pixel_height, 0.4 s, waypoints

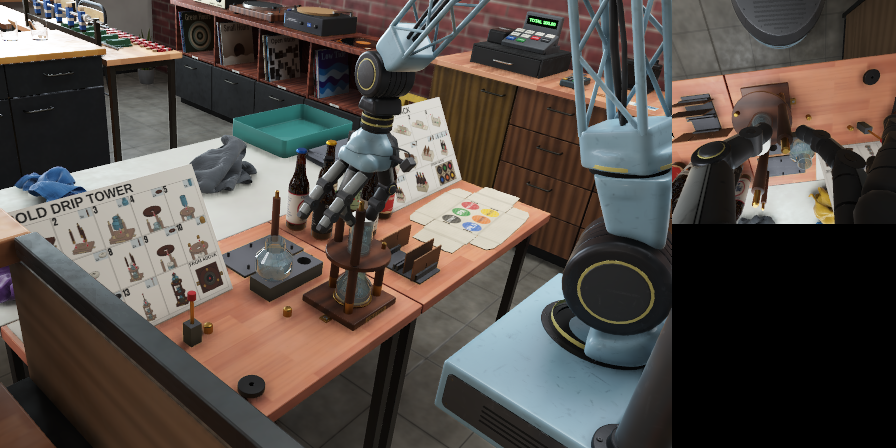R 103 511 1038, -3 100 -2, -77 -4 -64, 31, tips 0 -28 176, 30 125 157, 0 26 178, -30 124 158. Base. Camera 772, 5 46 89, 99 -10 0

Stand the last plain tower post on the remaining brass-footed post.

R360191302500503500501t500500500i500500500m500501500r500500500 B500500500
